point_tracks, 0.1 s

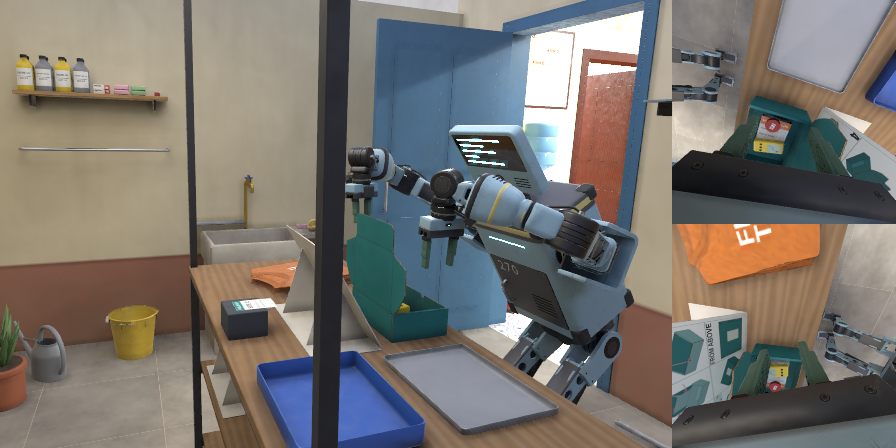R 88 -17 1729, 1 99 14, 73 -10 67, 40. L 264 99 1323, -7 97 25, -89 5 -45, 68. Base. Camera 560, 3 -98 -18
0: (360.6, 182.7, 1.713)
1: (354.6, 218.9, 1.709)
2: (366.9, 217.2, 1.749)
10: (442.1, 216.4, 1.293)
11: (422.8, 262.6, 1.303)
12: (450.1, 259.7, 1.342)
base: (0.000, 0.000, 0.000)

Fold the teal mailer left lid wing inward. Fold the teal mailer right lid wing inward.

0: (353.8, 181.9, 1.677)
1: (347.4, 218.8, 1.672)
2: (361.6, 217.5, 1.706)
10: (442.6, 207.5, 1.257)
11: (421.7, 254.6, 1.271)
12: (450.3, 252.0, 1.308)
